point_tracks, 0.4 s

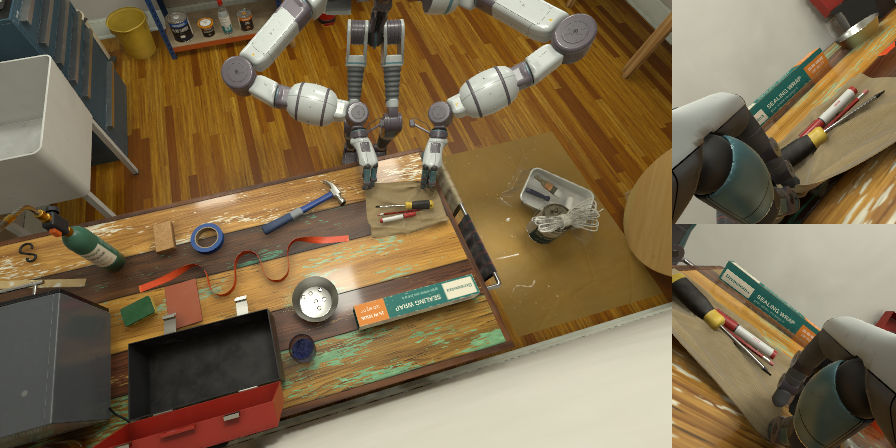R 119 -157 1378, 0 78 62, 18 61 -77, 12, tips 22 42 153, 30 74 154, 6 74 154. L 339 -152 1364, 0 76 65, 16 -64 75, 0, tips 22 -45 154, 30 -63 155, 6 -58 153. Base. Camera 1192, 0 -44 -90
0: (368.0, 153.5, 1.304)
1: (365.1, 179.7, 1.390)
2: (367.2, 184.1, 1.366)
3: (0.022, 0.042, 0.153)
4: (0.030, 0.074, 0.154)
5: (0.006, 0.074, 0.154)
10: (430.1, 154.5, 1.286)
11: (424.7, 181.2, 1.371)
12: (424.8, 184.1, 1.356)
13: (0.022, -0.045, 0.154)
14: (0.030, -0.063, 0.155)
15: (0.006, -0.058, 0.153)
base: (0.000, 0.000, 0.000)

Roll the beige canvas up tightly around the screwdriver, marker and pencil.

0: (367.0, 152.7, 1.309)
1: (363.9, 178.3, 1.399)
2: (366.5, 183.7, 1.368)
3: (0.020, 0.034, 0.155)
10: (429.5, 153.8, 1.299)
11: (424.2, 180.7, 1.382)
12: (424.3, 183.5, 1.367)
13: (0.025, -0.082, 0.137)
14: (0.028, -0.037, 0.143)
15: (0.007, -0.049, 0.148)
